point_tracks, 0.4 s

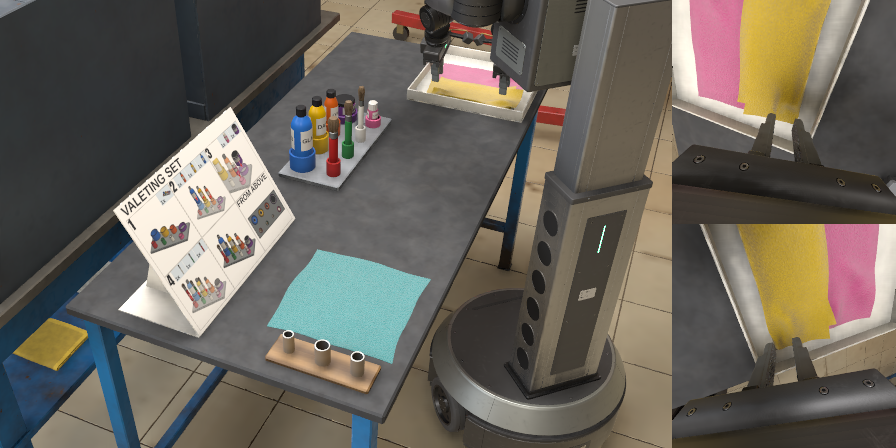R 472 -385 2217, 11 61 78, 38 -75 54, 24. L 292 -433 2280, 11 61 78, -39 75 -53, 24. Base. Camera 1110, 0 -80 -60
0: (506.2, 51.9, 2.123)
1: (501.5, 90.7, 2.205)
2: (505.7, 80.3, 2.229)
10: (436.2, 39.6, 2.186)
11: (434.0, 77.7, 2.268)
12: (438.9, 67.7, 2.292)
base: (0.000, 0.000, 0.000)

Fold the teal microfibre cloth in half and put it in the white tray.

0: (509.0, 37.8, 2.113)
1: (503.3, 79.4, 2.186)
2: (507.4, 70.2, 2.214)
10: (438.9, 25.8, 2.176)
11: (435.2, 66.6, 2.250)
12: (440.1, 57.9, 2.277)
